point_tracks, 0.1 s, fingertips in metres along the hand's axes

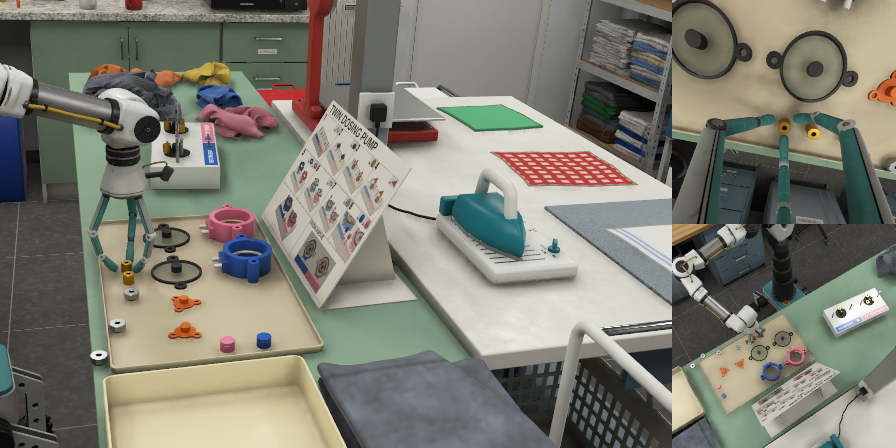R -392 74 1585, -7 91 40, 0 40 -92, 32, tips 0 -22 199, 20 11 200, -20 11 199. Base. Camera 752, 7 -91 -40
0: (123.8, 203.2, 1.537)
1: (128.8, 256.3, 1.609)
2: (122.6, 268.6, 1.561)
3 thumb: (0.000, -0.022, 0.199)
4 index: (0.020, 0.011, 0.200)
5 middle: (-0.020, 0.011, 0.199)
base: (0.000, 0.000, 0.000)

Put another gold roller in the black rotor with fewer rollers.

0: (123.8, 203.1, 1.537)
1: (128.5, 257.0, 1.606)
2: (122.9, 267.9, 1.564)
3 thumb: (0.000, -0.019, 0.199)
4 index: (0.016, 0.009, 0.200)
5 middle: (-0.017, 0.010, 0.199)
